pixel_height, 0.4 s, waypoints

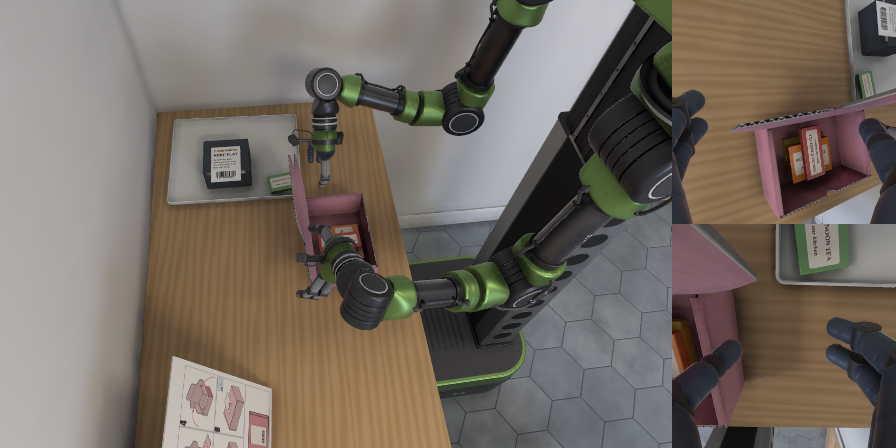R -3 1022 793, -10 99 -3, -22 1 98, 66, tips 0 -42 145, 12 41 147, -12 41 147. L -15 919 477, -46 80 38, 8 -38 92, 121, tips 0 70 145, 12 -68 146, -12 -68 146. Base. Camera 1123, 4 85 53, 100 -4 0

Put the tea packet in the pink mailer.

R293164067502494495501t500500500i500500500m500500500 L309260204500500500499t500500500i500500500m500500500 B500500500
